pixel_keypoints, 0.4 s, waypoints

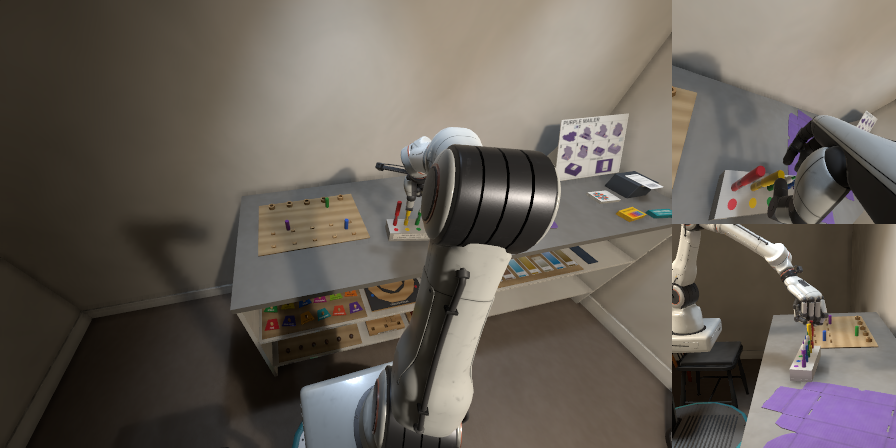R 281 -77 894, 9 72 68, 44 -65 63, 13, tips 24 42 156, 25 90 156, 9 62 105, -14 57 94, -31 56 85. Base. Camera 1519, 0 -72 -69

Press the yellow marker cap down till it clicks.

R578431514574474516575469508t500501500i500500500m500500500r500501500l500500500 B500500500
